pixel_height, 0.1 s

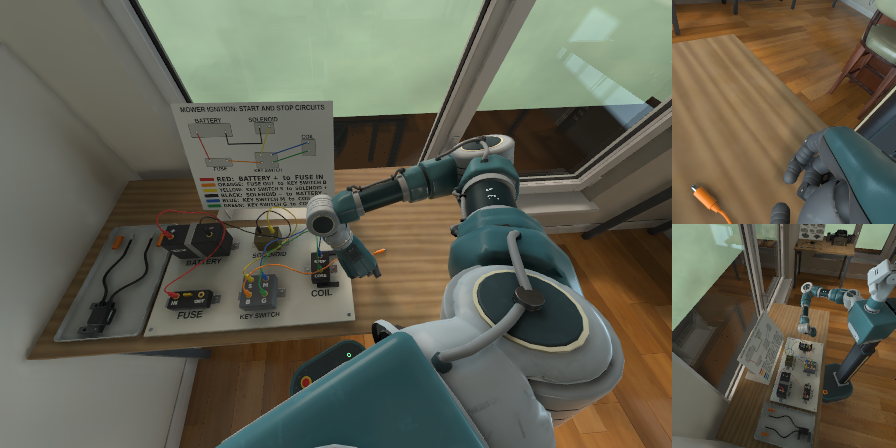R 84 584 247, 22 94 27, 56 10 -82, 9, tips 17 30 106, 18 65 107, 7 43 74, -10 40 66, -21 39 60. Base. Head -29 57. Camera 645, 0 84 54, 100 0 0

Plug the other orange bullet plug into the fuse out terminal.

R367254045499497487501t500499500i499501500m500500500l500500500 B500500500 E501500
